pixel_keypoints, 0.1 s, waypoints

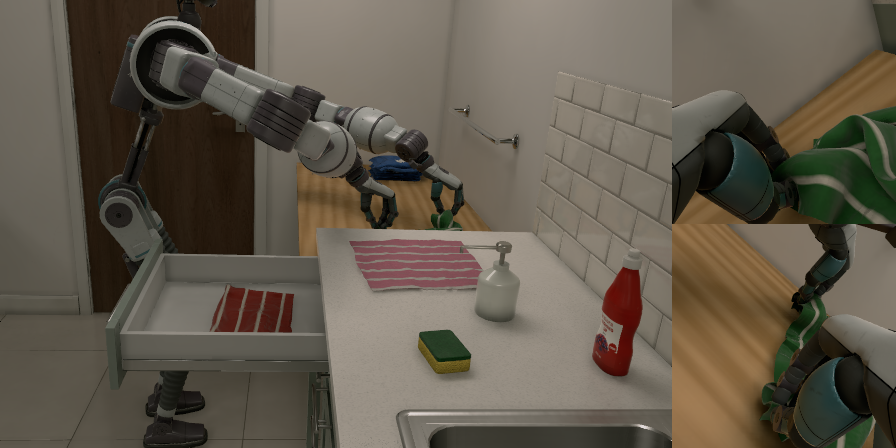R 129 -1 1968, 1 94 35, 94 -14 32, 0, tips 23 50 150, 29 70 153, 6 71 153. L 363 -35 2074, 2 94 33, -100 0 8, 0, tips 22 -50 151, 29 -69 154, 6 -68 153. Base. Camera 1503, 5 -94 -33

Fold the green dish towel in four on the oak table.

R541443500536499499544498501t500503499i500499500m500500500 L608422504601475504611475504t501494498i500504498m500501499 B499500500
